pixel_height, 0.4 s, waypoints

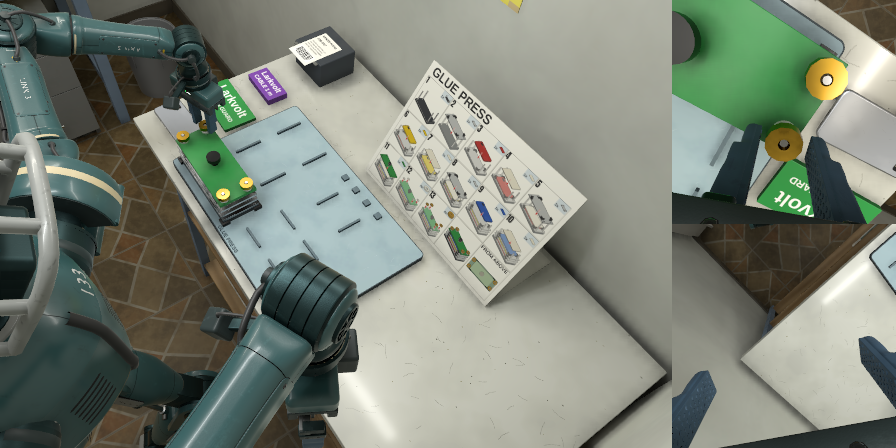R -4 617 195, 0 100 0, -7 0 100, 110. L -254 942 880, 0 100 0, -79 0 62, 35. Base. Camera 1054, 3 84 55, 100 -4 0

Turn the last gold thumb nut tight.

R309383437 L204122109500396500500 B500500500
